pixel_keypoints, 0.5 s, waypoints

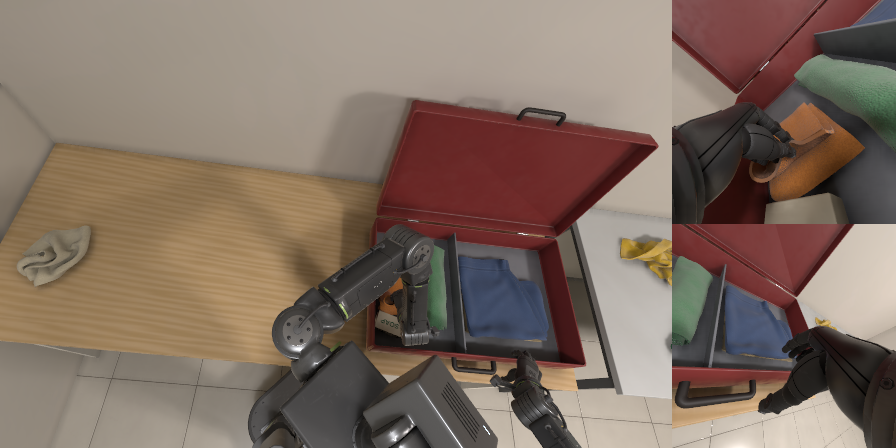R 476 394 967, -5 37 93, 63 -70 32, 71, tips 13 -2 105, 18 81 105, 3 81 105, -11 81 102, -23 82 89. L 218 255 1163, -10 28 96, -9 95 -29, 0, tips 13 -34 106, 18 -47 107, 1 -43 106, -11 -38 102, -23 -40 92. Base. Camera 1965, 12 -44 -89

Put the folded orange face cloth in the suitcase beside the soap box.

R696712500664730501677694499t500500500i500500499m500501500r500499500l500500500 L575615504564623503564614503t504463480i497523489m503511494r500500500 B500500500
